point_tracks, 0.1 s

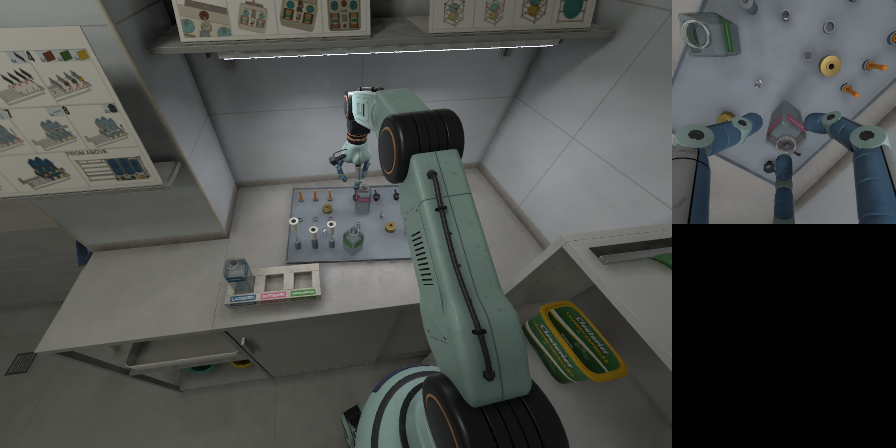R 61 -149 850, 0 66 75, -16 -74 65, 47, tips 0 -32 147, 27 16 147, -28 16 147. Base. Camera 1561, 0 -65 -76
0: (355.2, 147.7, 0.760)
1: (355.1, 185.4, 0.828)
2: (350.9, 173.0, 0.872)
3: (0.000, -0.032, 0.147)
4: (0.027, 0.016, 0.147)
5: (-0.028, 0.016, 0.147)
base: (0.000, 0.000, 0.000)

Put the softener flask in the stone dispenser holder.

0: (365.4, 147.0, 0.794)
1: (364.0, 183.3, 0.862)
2: (360.3, 171.4, 0.906)
3: (0.000, -0.031, 0.147)
